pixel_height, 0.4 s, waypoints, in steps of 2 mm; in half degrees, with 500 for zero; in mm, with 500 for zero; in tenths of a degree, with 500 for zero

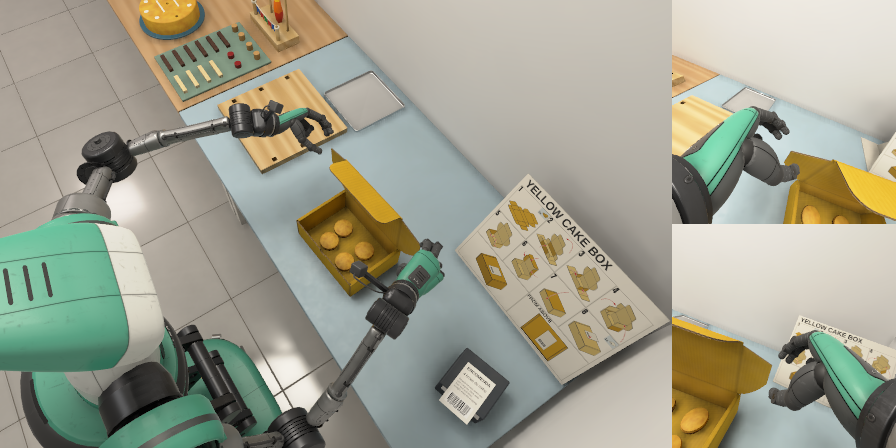R 171 969 451, 7 82 57, 74 -43 52, 49, tips 15 15 124, 24 78 125, 6 79 125, -10 41 66, -21 40 59. L -40 965 778, 70 65 -28, -36 -2 -93, 49, tips 15 -15 125, 24 -79 125, 6 -79 125, -10 -40 66, -22 -39 60. Base. Camera 1965, 0 88 48, 100 1 0

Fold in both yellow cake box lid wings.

R420248501521535548501t501500500i500500500m500500500r500500499l500500500 L322139500500500500499i500500500m500500500r500500500l500500500
